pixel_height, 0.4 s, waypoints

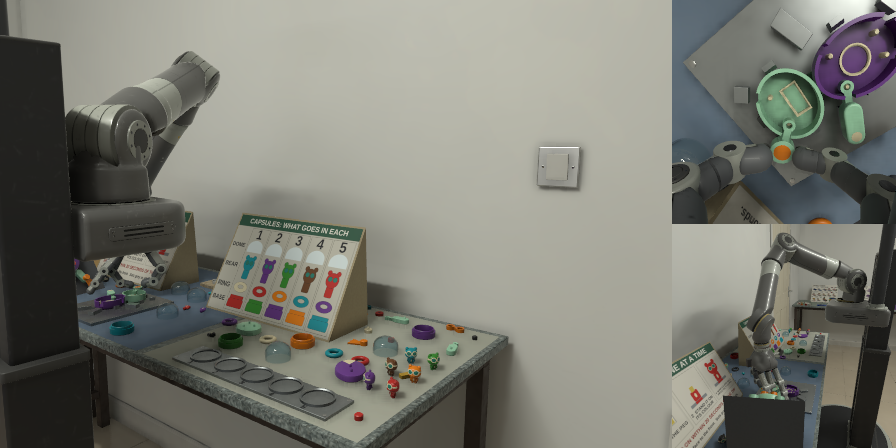R -557 407 1483, 0 100 0, -97 0 -24, 17, tips 0 -23 158, 30 116 164, 0 18 160, -30 116 164. Base. Camera 441, 0 15 99, 100 -1 0

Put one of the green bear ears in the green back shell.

R136287030501501500496t500500500i500500500m500498499r500500500 B501500500
